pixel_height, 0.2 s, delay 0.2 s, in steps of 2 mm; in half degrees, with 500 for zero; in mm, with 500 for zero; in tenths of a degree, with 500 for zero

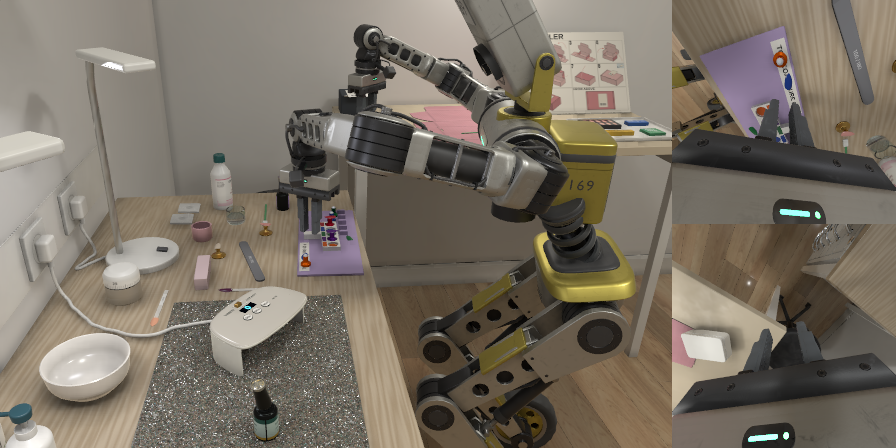R 82 395 1553, 0 100 0, -62 0 -78, 35. L -52 497 1076, 0 100 0, -90 0 44, 16. Base. Camera 1314, 0 42 91, 100 0 0

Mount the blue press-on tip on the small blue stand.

R365117459500500500500 L305230405500472500500 B500500500
